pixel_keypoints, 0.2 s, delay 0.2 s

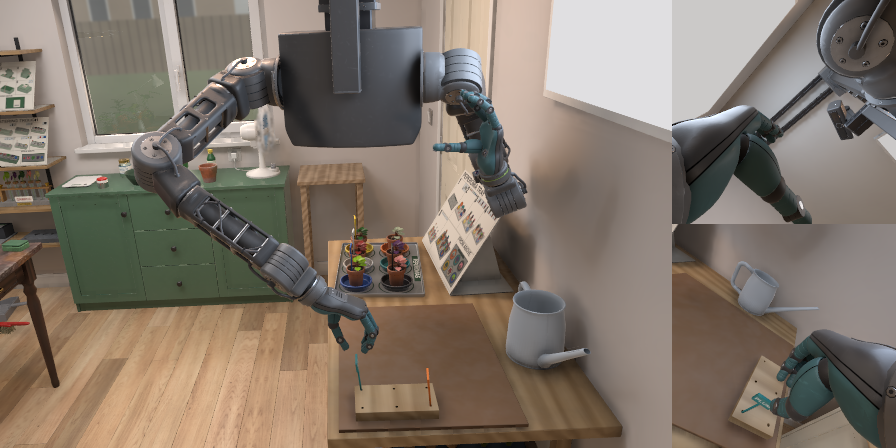R 38 243 1117, 18 92 34, 98 -15 -11, 24, tips 15 27 125, 21 66 125, 4 66 125, -13 67 121. L 234 -204 1089, -90 -28 -34, -40 83 39, 96, tips 15 12 123, 21 -106 124, 4 -106 125, -13 -107 122. Base. Camera 1688, -4 -93 -36

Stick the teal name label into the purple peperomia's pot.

R506613508508691508529686507t500500500i500500500m500500500r500500500 B500500500
